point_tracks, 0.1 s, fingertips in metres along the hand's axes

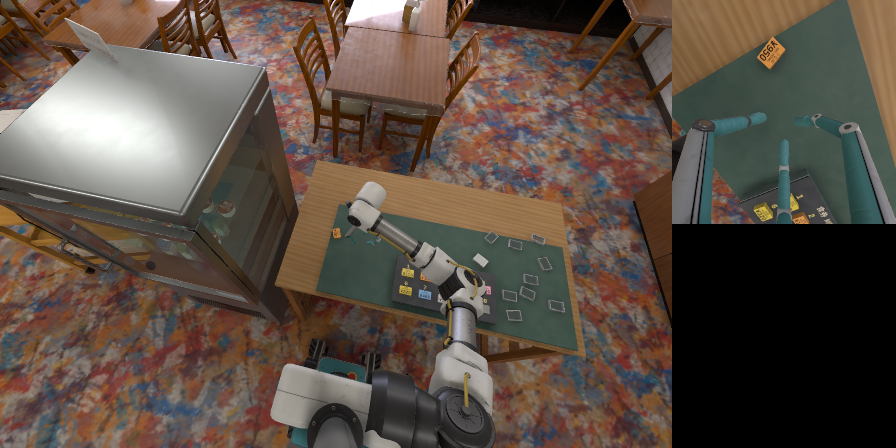R 109 59 1154, 1 49 87, 94 -30 16, 44, tips 0 -38 199, 21 12 199, -21 12 200. Base. Camera 1128, 0 -48 -88
0: (365.1, 223.2, 1.050)
1: (355.0, 240.4, 1.149)
2: (370.0, 235.4, 1.160)
3 thumb: (0.000, -0.038, 0.199)
4 index: (0.021, 0.012, 0.199)
5 middle: (-0.021, 0.012, 0.200)
base: (0.000, 0.000, 0.000)

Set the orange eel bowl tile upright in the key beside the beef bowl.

0: (347.4, 214.7, 1.073)
1: (338.7, 231.0, 1.176)
2: (354.3, 228.4, 1.181)
3 thumb: (0.000, -0.037, 0.199)
